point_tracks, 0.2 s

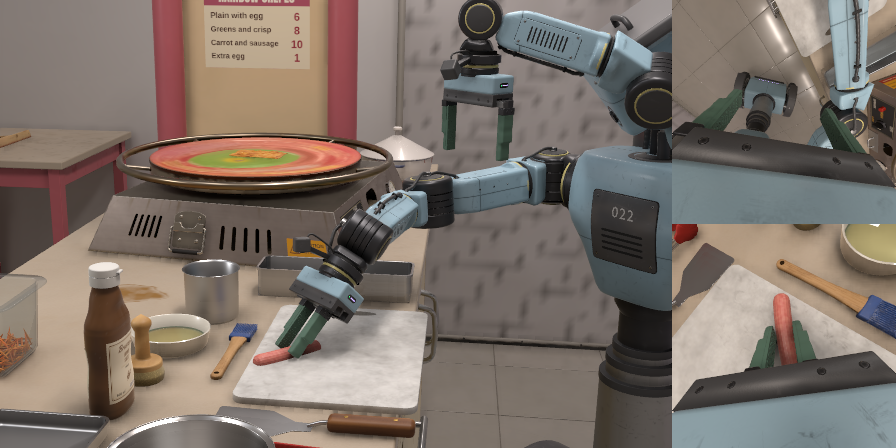R -70 187 1410, -56 80 -22, -61 -22 76, 25. L 228 -125 1501, -1 97 26, -60 -21 77, 110. Camera 570, 1 -97 -26
0: (333.3, 280.9, 1.436)
1: (298.1, 348.9, 1.393)
2: (281.5, 339.7, 1.427)
10: (477.5, 72.8, 1.470)
11: (446.4, 141.0, 1.551)
12: (503.6, 152.5, 1.451)

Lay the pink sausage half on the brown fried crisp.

0: (333.3, 281.0, 1.436)
1: (297.3, 348.6, 1.394)
2: (281.9, 339.9, 1.426)
